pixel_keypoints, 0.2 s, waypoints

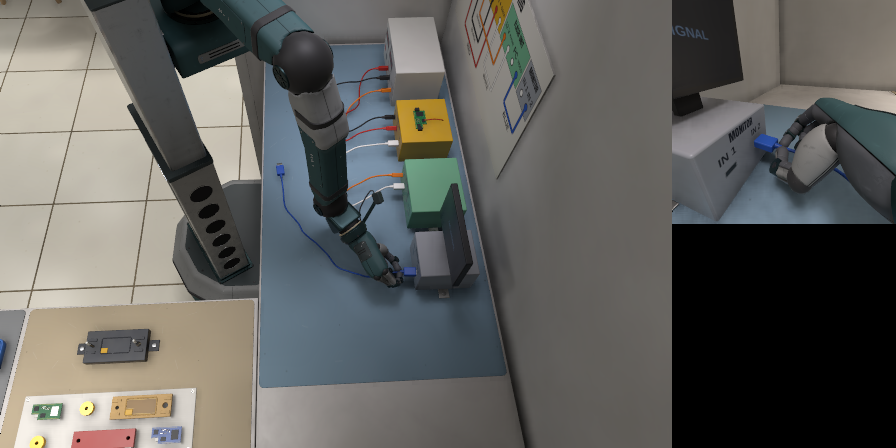R 149 118 1123, 70 43 57, 5 77 -64, 0, tips 18 37 105, 19 52 108, 6 44 68. Base. Camera 1076, 1 -47 -88

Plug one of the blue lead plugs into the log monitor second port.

R529544500563570500564581500t502514492i504484489m500500496 B500500500
